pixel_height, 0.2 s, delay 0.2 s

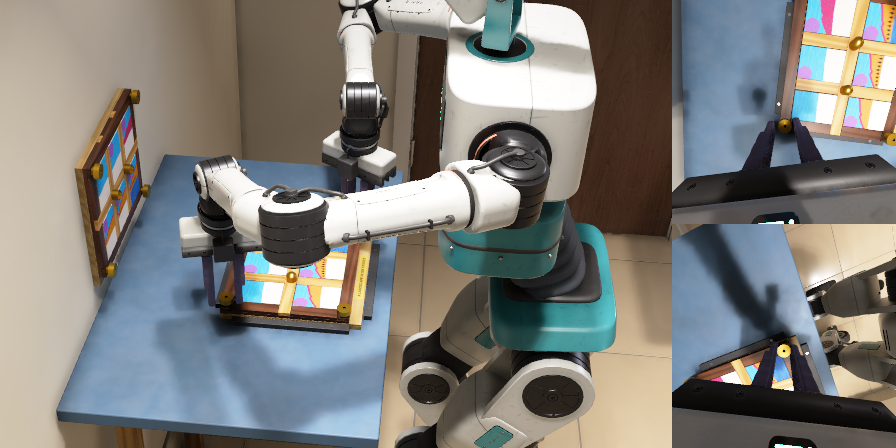R 56 1162 1539, 0 100 0, 81 0 -59, 24. L -169 1162 1330, -2 99 10, 99 0 17, 34. Base. Camera 1207, 1 60 80, 100 -1 0

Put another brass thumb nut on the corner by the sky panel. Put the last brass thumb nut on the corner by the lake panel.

R356221045500500500489 L224295046497401499500 B500500500
